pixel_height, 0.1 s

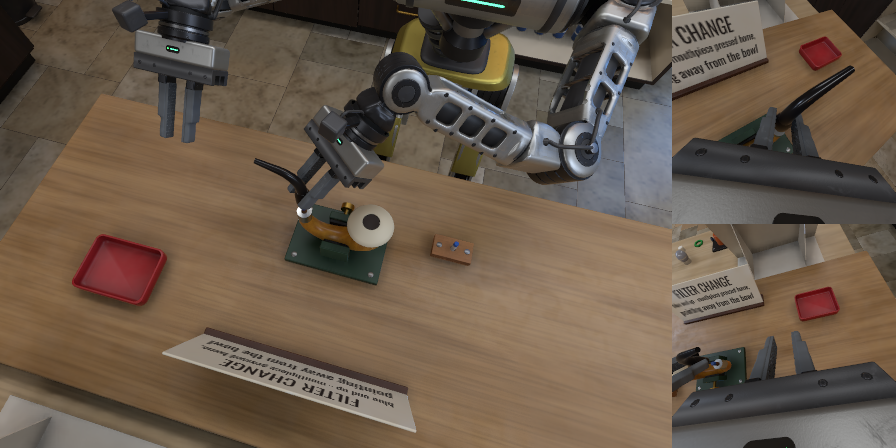R -222 460 353, -20 69 -69, -96 0 27, 22. L -47 521 286, -62 68 -38, -52 0 85, 22. Camera 679, 1 91 41, 100 -1 0

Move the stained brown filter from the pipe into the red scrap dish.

R177130219 L301190164500500500479
